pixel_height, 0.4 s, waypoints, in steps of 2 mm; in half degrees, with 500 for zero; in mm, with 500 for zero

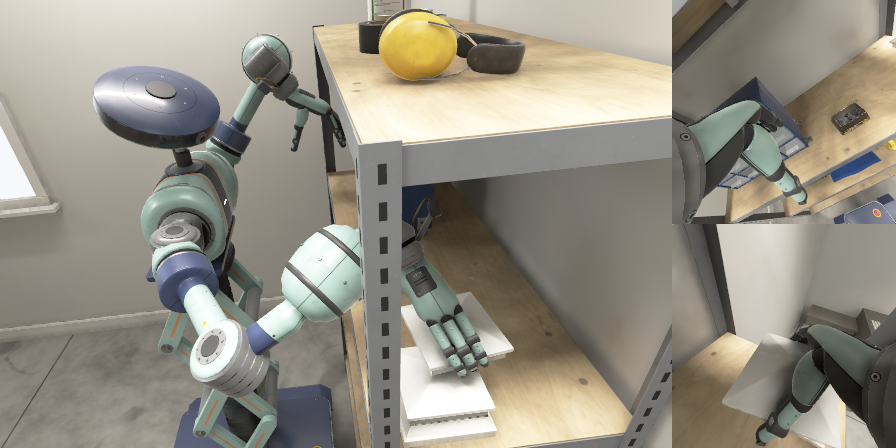R 159 500 476, 39 92 8, 21 0 -98, 96, tips 17 -27 114, 21 121 114, 4 116 119, -13 123 111. L -68 339 943, 0 100 0, -100 0 -9, 96, tips 15 12 123, 21 -106 124, 4 -106 125, -13 -107 122. Camera 1721, -4 51 86, 100 8 0

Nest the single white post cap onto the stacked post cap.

R446350609500513500500t497509504i500490504m501491502r501497502 L317143691500500500500
